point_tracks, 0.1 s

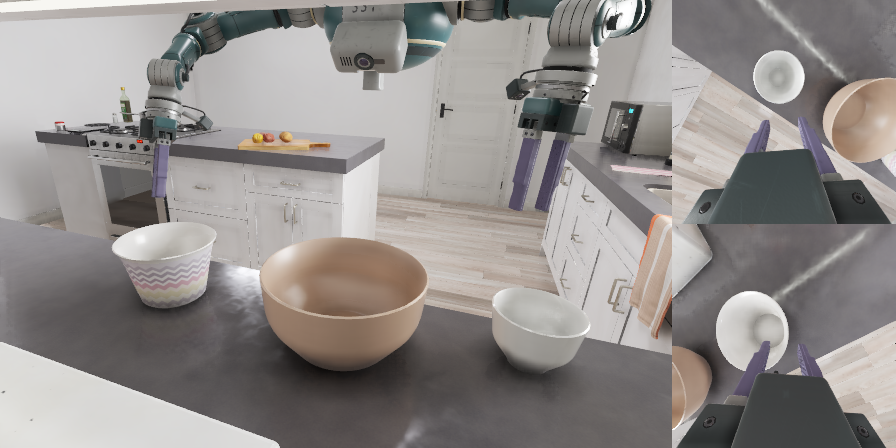R -349 -64 748, -7 100 0, -54 -4 84, 40. L 278 -32 542, -11 95 30, -92 2 -39, 41. Camera 391, 2 -93 -36
0: (161.8, 129.5, 0.748)
1: (159.8, 189.9, 0.723)
2: (155.5, 190.8, 0.773)
10: (553.7, 113.6, 0.505)
11: (513.8, 200.4, 0.530)
12: (544.8, 200.7, 0.554)

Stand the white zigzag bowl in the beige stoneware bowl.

0: (162.2, 143.2, 0.758)
1: (156.7, 202.4, 0.728)
2: (154.8, 203.4, 0.781)
10: (577.6, 147.6, 0.517)
11: (541.5, 232.1, 0.535)
12: (562.9, 230.1, 0.565)
